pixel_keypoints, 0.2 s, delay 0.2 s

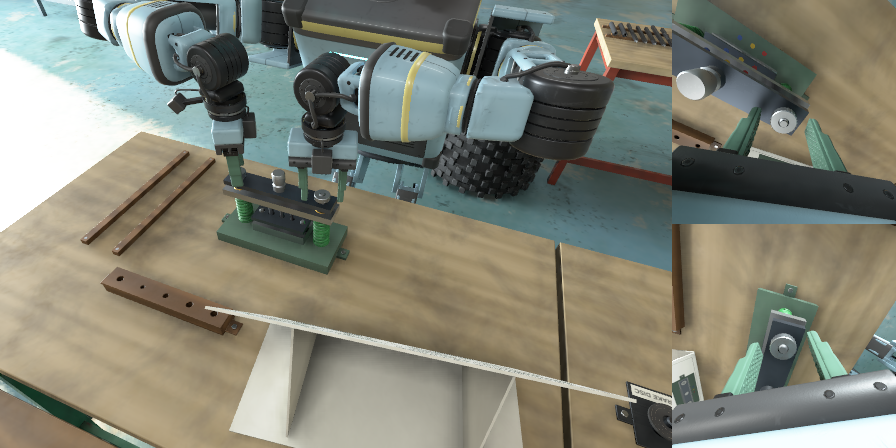R -191 -105 748, -4 71 71, -15 -70 70, 55. L -25 -56 706, -4 71 71, 100 5 0, 55. Base. Camera 617, 4 -70 -71

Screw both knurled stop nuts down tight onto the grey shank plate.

R390320480400425481401390483 L487355480506444482465441482 B500500500
